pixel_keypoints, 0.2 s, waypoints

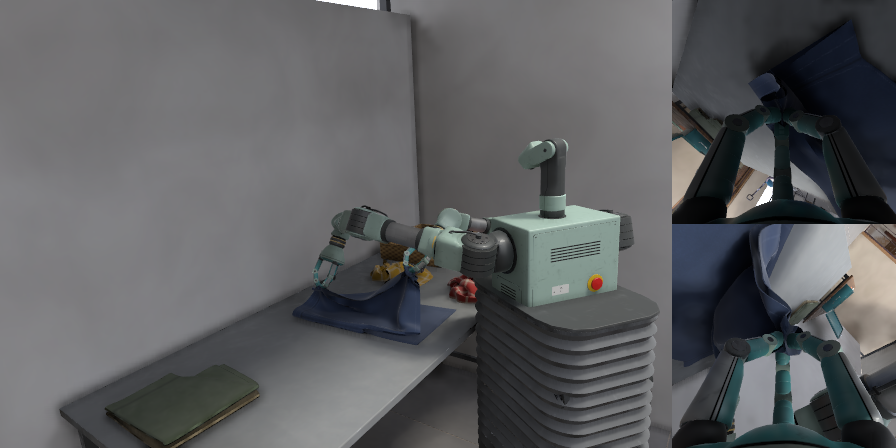R 242 151 1571, -61 70 -37, -34 -66 -67, 1, tips 0 -8 146, 5 6 145, -9 4 145. L -48 222 1753, -33 94 -11, 56 29 78, 2, tips 0 6 146, 8 -6 146, -7 -8 146. Base. Camera 1492, -8 -97 -24

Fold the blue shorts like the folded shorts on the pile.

R598536510580583519576566501t500531476i466477463m536481465 L500546506492595512482588493t500467474i464523463m537524462 B500500500
